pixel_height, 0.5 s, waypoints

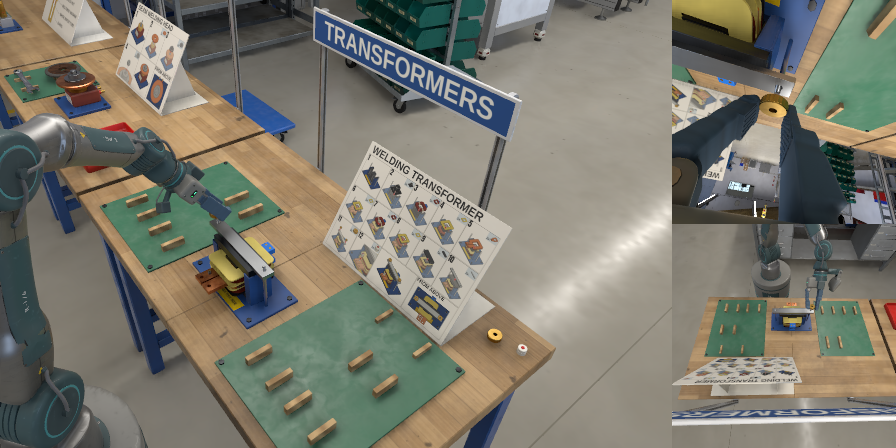R -252 775 1000, 46 81 37, -62 0 78, 30. Base. Camera 929, 3 63 77, 100 -4 0

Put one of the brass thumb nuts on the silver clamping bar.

R216207149499499500490 B500500500
